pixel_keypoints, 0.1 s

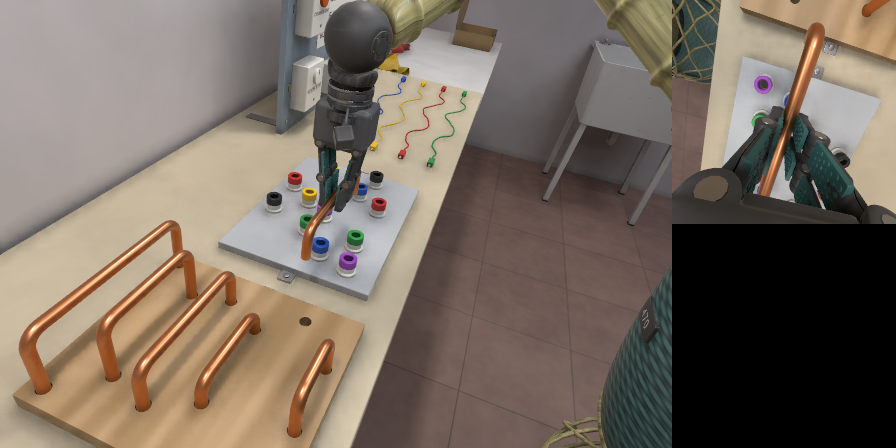R 1 -49 705, -12 81 57, -92 -30 24, 13. Camera 479, 12 -81 -58

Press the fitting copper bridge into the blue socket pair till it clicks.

R517330565512434563501429558
